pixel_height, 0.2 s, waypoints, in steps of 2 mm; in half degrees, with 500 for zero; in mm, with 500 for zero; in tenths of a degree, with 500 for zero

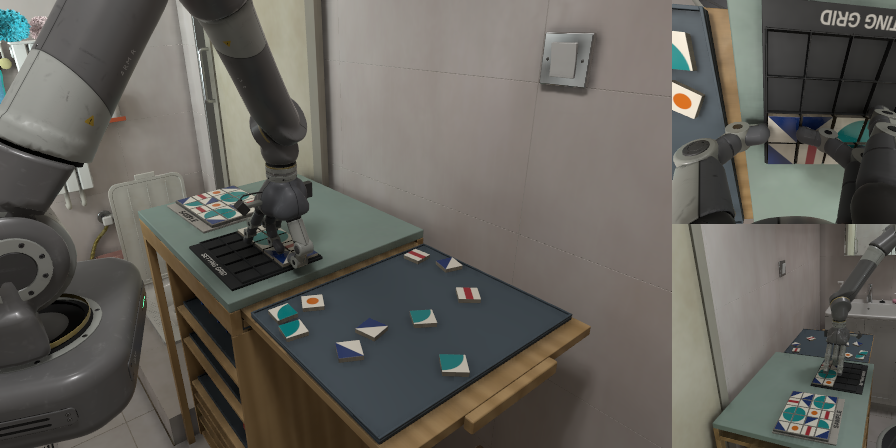R -119 471 898, -3 100 4, -58 -5 81, 32, tips 0 -30 158, 30 113 166, 0 26 160, -30 113 166. Base. Camera 1341, -1 41 91, 100 3 0

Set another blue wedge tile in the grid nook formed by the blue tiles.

R285256435500500500504t500497500i500500500m500502500r500500500 B500500500
